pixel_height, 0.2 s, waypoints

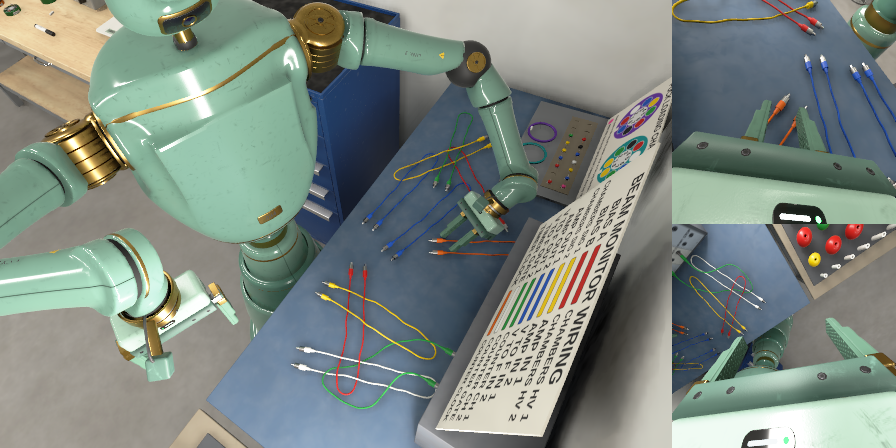R -272 587 216, 0 100 0, -83 0 -55, 110. L 177 949 575, -70 66 -27, -36 -1 93, 36. Base. Camera 993, -9 82 56, 99 11 0

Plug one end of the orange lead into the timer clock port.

R193338405 L448241035501503500498 B500500500
